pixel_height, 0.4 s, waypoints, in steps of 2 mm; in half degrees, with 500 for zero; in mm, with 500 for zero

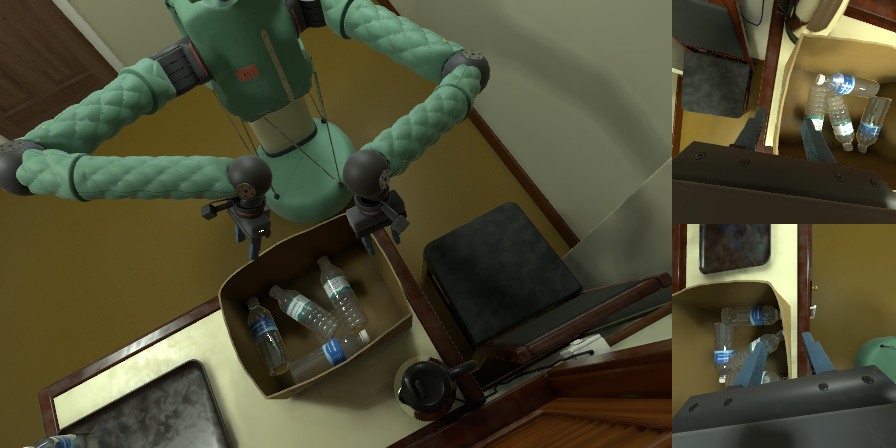R -357 938 325, -31 87 -38, -62 12 77, 50. L -44 930 311, 8 93 -35, -91 -7 -41, 50. Camera 2092, -15 92 36, 99 16 0

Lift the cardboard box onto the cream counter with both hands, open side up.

R247236592500500500500 L380234597500500500500
